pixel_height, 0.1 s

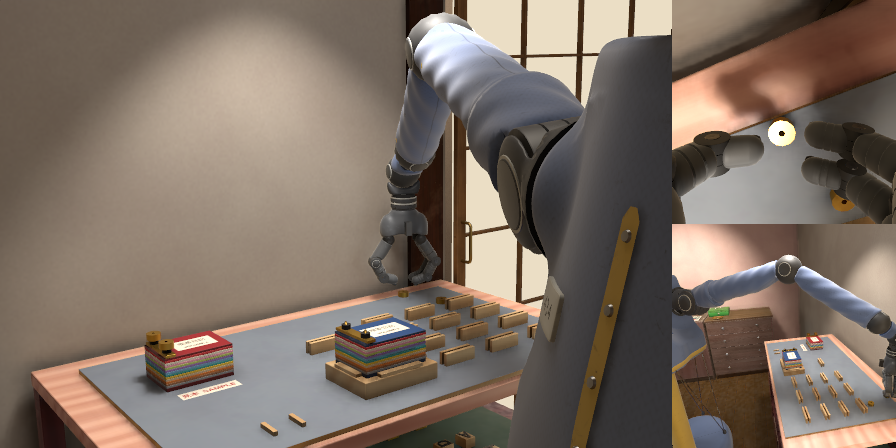R 147 510 1832, 0 100 -1, 99 0 17, 29, tips 0 -27 159, 15 25 160, -15 25 160. Base. Camera 552, 0 20 98, 100 2 0

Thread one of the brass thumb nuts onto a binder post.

R403285035500500500499t500500500i500500500m500500500
